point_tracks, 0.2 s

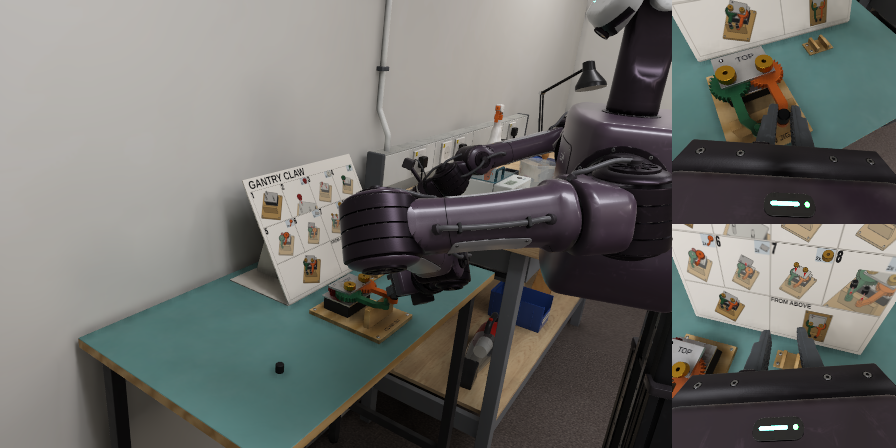R 109 -4 1348, -77 47 42, 30 -32 90, 31. L 128 141 1145, -36 30 88, 91 -9 41, 15. Base. Camera 604, 6 -94 -35
0: (418.4, 197.9, 1.297)
1: (375.9, 224.7, 1.325)
2: (380.5, 218.3, 1.371)
10: (423.9, 277.2, 1.039)
11: (402.3, 287.8, 1.152)
12: (388.0, 290.2, 1.138)
base: (0.000, 0.000, 0.000)

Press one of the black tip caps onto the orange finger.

0: (418.5, 197.8, 1.297)
1: (376.0, 224.7, 1.324)
2: (380.7, 218.2, 1.371)
10: (423.5, 280.2, 1.041)
11: (398.9, 291.1, 1.151)
12: (390.8, 292.4, 1.142)
